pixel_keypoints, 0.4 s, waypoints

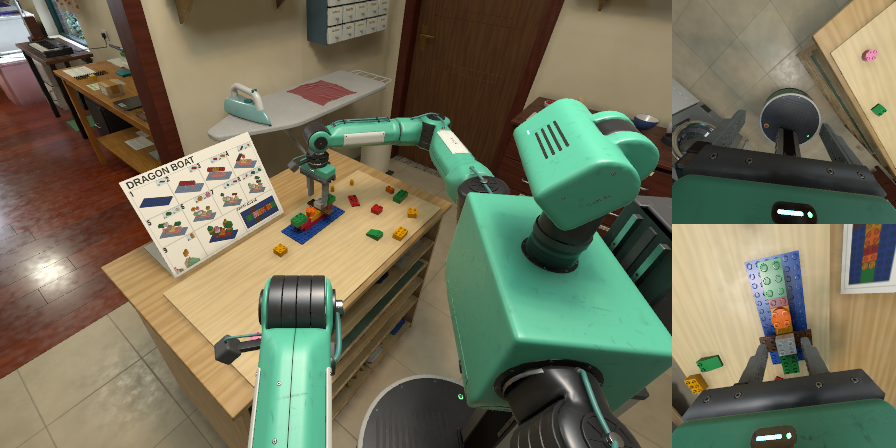R -60 -95 1158, -3 77 64, -77 -43 47, 49. L -48 253 533, -2 76 65, 0 -65 76, 110. Base. Camera 792, 3 -76 -65

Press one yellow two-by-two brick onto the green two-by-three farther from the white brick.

R449454418460508423443494425 L464684500469688500464818500 B500500500
